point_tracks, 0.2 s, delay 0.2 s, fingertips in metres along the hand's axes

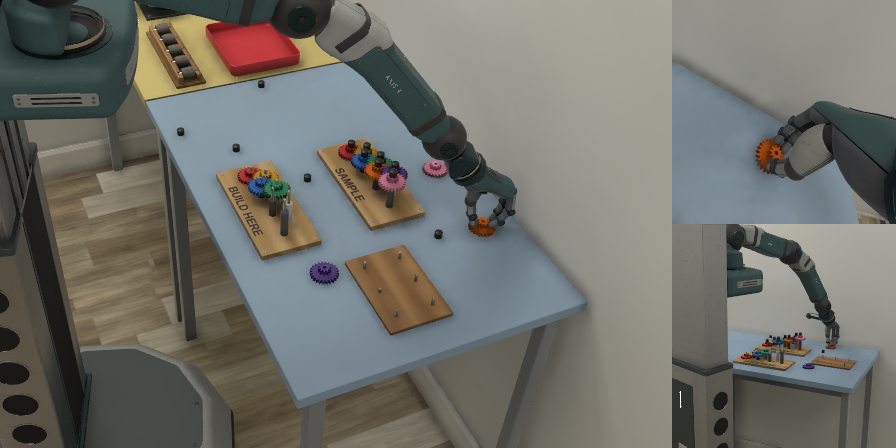R 280 -8 1631, -5 74 67, 99 -6 14, 20, tips 15 24 125, 24 62 126, 7 57 126. Base. Camera 1096, 6 -74 -67
0: (496.8, 168.5, 1.551)
1: (475.0, 219.4, 1.628)
2: (495.8, 218.2, 1.634)
3 thumb: (0.015, 0.024, 0.125)
4 index: (0.024, 0.062, 0.126)
5 middle: (0.007, 0.057, 0.126)
base: (0.000, 0.000, 0.000)

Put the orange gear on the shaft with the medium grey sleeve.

0: (496.5, 169.2, 1.552)
1: (479.8, 219.7, 1.631)
2: (490.2, 219.1, 1.633)
3 thumb: (0.017, 0.046, 0.119)
4 index: (0.022, 0.049, 0.122)
5 middle: (0.006, 0.050, 0.122)
